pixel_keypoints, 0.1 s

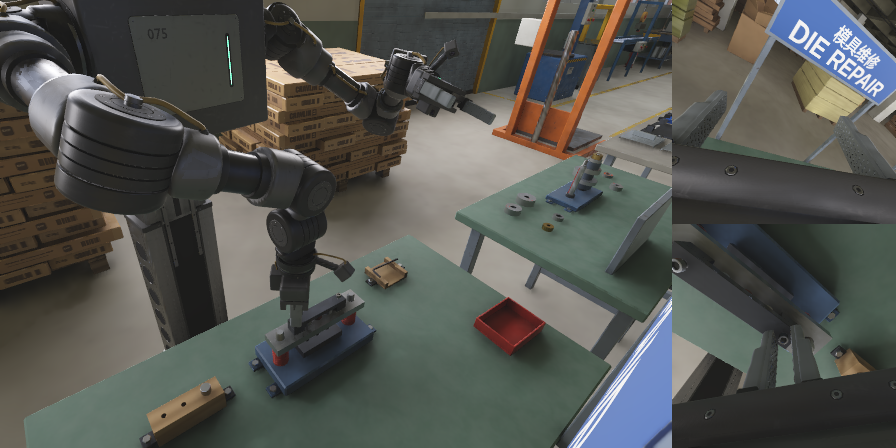R -75 173 702, -6 83 56, 1 56 -83, 15. L 240 -208 672, 43 58 -69, -82 -8 -57, 110. Base. Camera 670, 6 -83 -55

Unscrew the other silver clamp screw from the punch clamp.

R460563501465627495455643506 L591296500 B500500500
